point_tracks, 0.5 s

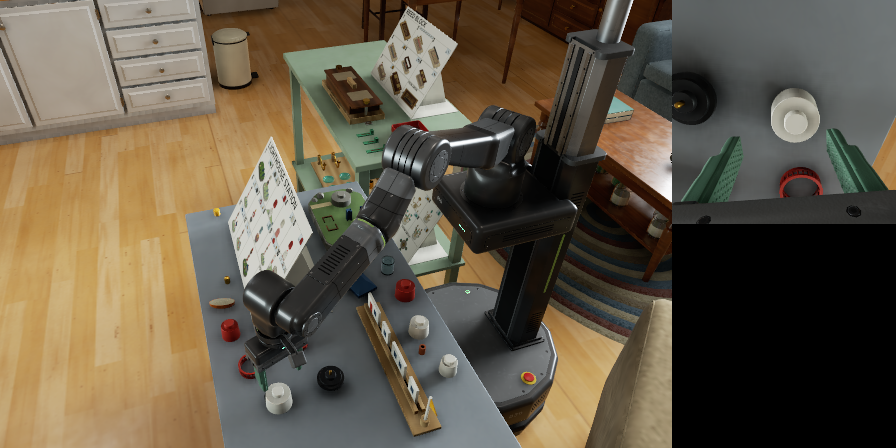R -111 298 1072, 1 77 64, -79 40 -46, 69. Base. Camera 1739, -1 -77 -63
0: (274.5, 334.0, 0.995)
1: (297.9, 360.9, 1.092)
2: (260.3, 384.4, 1.051)
base: (0.000, 0.000, 0.000)

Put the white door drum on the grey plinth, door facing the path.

0: (270.4, 343.0, 0.995)
1: (293.6, 369.2, 1.093)
2: (256.0, 393.0, 1.051)
